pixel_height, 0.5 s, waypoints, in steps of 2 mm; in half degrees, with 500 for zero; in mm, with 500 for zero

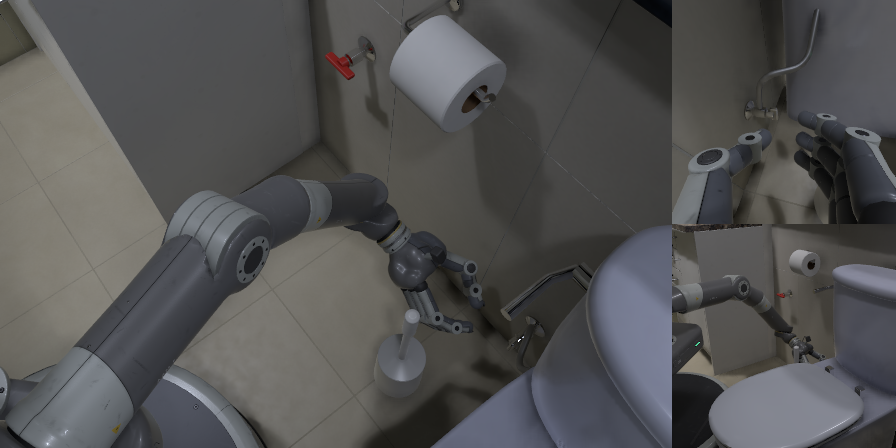R 202 1069 364, 67 48 -56, -67 7 -74, 32, tips 0 -29 176, 30 26 178, 0 26 178, -30 26 178. Camera 1297, -3 89 45, 100 3 0

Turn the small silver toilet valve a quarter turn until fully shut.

R486333099491500488499t500500500i500500500m500500500r500500500
